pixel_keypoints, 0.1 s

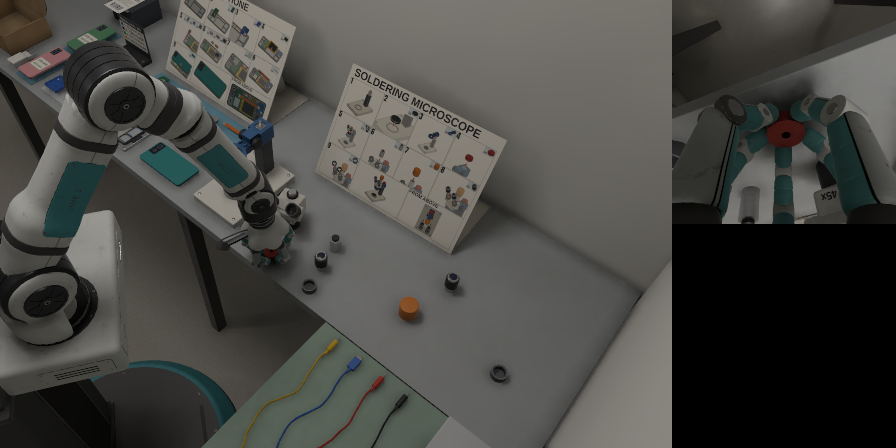R -151 65 1408, 5 51 86, 42 -79 45, 32, tips 0 -22 147, 23 -8 147, 15 21 147, -15 19 147, -22 -7 147. Base. Camera 1930, 2 -62 -79

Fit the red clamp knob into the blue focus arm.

R427501499431548502438530497t500513493i480507489m487483489r514482488l518505490 B500500500
